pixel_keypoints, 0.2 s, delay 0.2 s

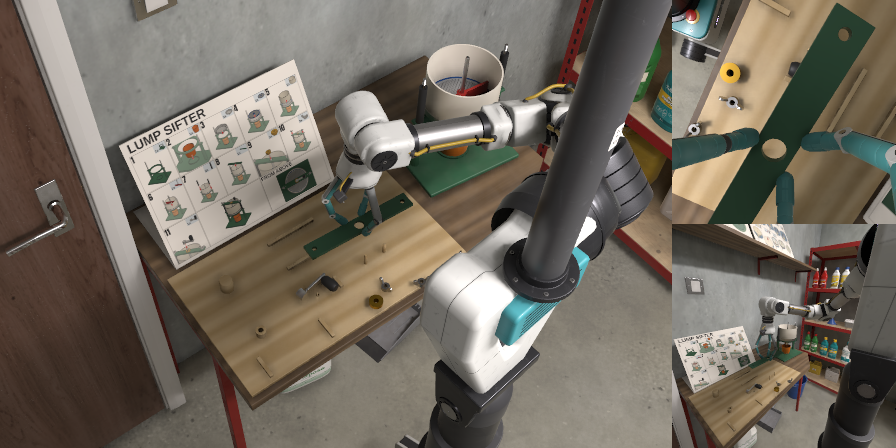R 41 -7 1692, -1 59 81, -55 -67 49, 37, tips 0 -30 199, 19 12 199, -18 12 198. Base. Camera 1543, 0 -59 -81

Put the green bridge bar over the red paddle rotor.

R552355507556426509543405504t500513497i499490498m501491498
